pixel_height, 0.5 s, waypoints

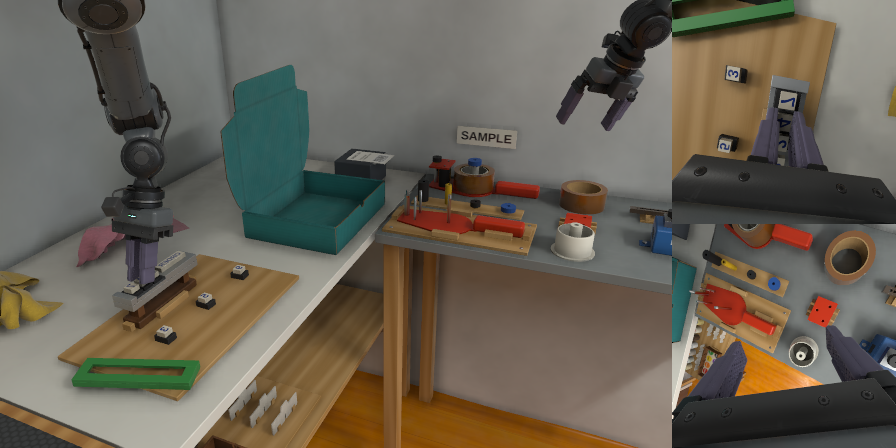R 497 323 1138, -25 91 32, 97 21 15, 94. L -362 500 868, -12 95 -28, -91 1 42, 17. Base. Camera 593, -2 43 90, 100 4 0

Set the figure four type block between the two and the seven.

R585118269 L140274093500500500516 B500500500
